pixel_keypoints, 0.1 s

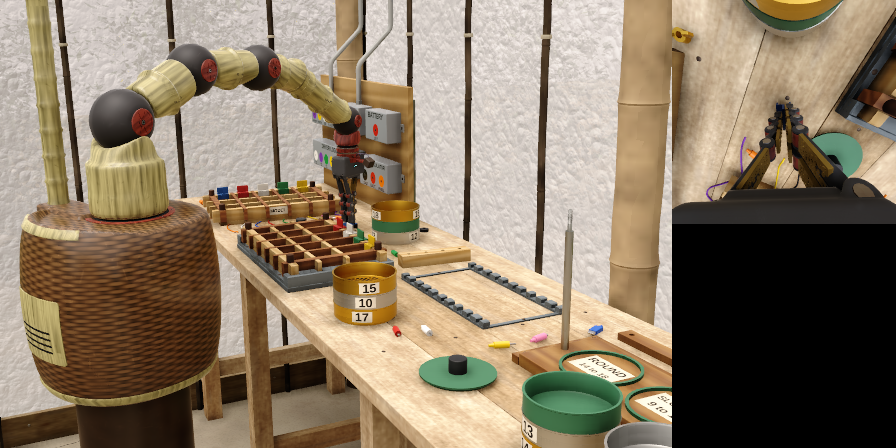R 41 -24 2384, 4 97 25, -66 21 -72, 4. Base. Camera 605, -3 -97 -25

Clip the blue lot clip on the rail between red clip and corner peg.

R511422499514481498511482500 B500500500
